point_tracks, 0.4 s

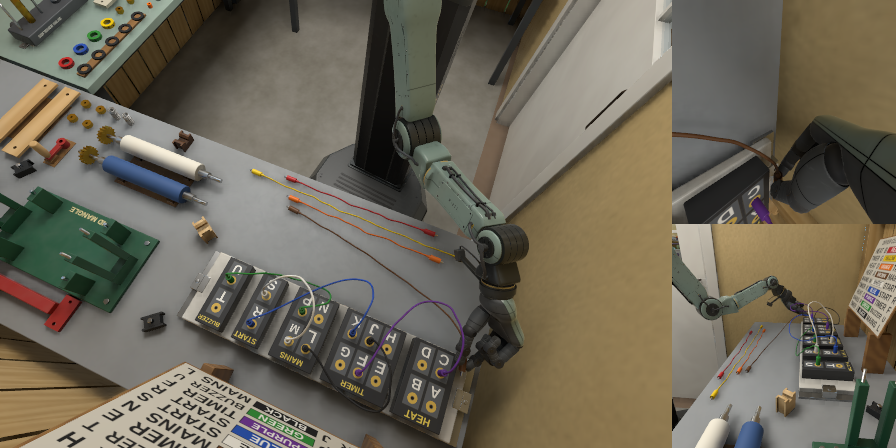R 273 284 724, -56 82 10, 80 51 30, 1, tips 20 42 149, 21 70 151, 8 53 79, -14 50 69. Base. Camera 852, 2 -41 -91
0: (501.3, 314.0, 0.711)
1: (462.5, 357.7, 0.721)
2: (469.4, 361.6, 0.727)
3: (0.020, 0.042, 0.149)
4: (0.021, 0.070, 0.151)
5: (0.008, 0.053, 0.079)
6: (-0.014, 0.050, 0.069)
base: (0.000, 0.000, 0.000)

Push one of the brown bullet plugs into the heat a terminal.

0: (498.7, 314.3, 0.716)
1: (460.1, 357.7, 0.725)
2: (466.8, 361.5, 0.731)
3: (0.020, 0.046, 0.148)
4: (0.022, 0.064, 0.149)
5: (0.008, 0.053, 0.082)
6: (-0.014, 0.049, 0.072)
